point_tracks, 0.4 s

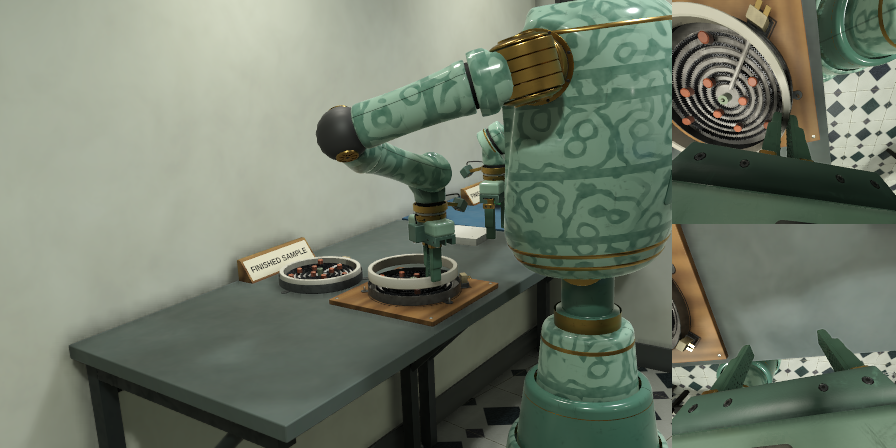R 386 11 1774, 8 97 23, 52 -24 82, 90. L 201 104 1542, 7 97 23, 39 18 -90, 9. Base. Camera 551, -7 -97 -23
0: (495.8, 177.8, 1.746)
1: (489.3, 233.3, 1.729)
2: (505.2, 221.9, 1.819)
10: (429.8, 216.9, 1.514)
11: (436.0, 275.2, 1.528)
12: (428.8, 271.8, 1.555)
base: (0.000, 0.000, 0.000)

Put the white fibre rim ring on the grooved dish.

0: (495.7, 177.8, 1.746)
1: (489.2, 233.3, 1.729)
2: (505.1, 221.9, 1.819)
10: (431.1, 227.3, 1.518)
11: (436.5, 285.2, 1.534)
12: (430.0, 281.9, 1.558)
